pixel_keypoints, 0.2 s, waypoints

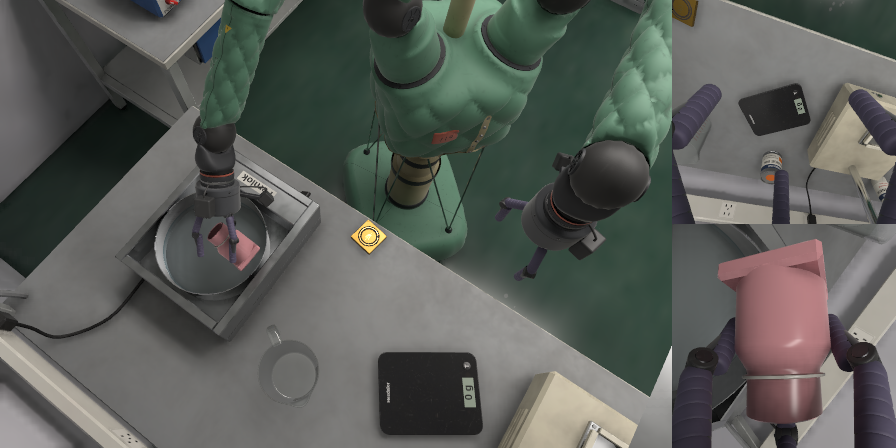R -233 54 957, -5 91 41, 70 33 -63, 67. L 304 32 754, 0 36 93, 98 -16 7, 102. Camera 1902, 1 -36 -93

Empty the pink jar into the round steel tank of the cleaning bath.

R379456513378532503395548503 L720487500723519500650538500
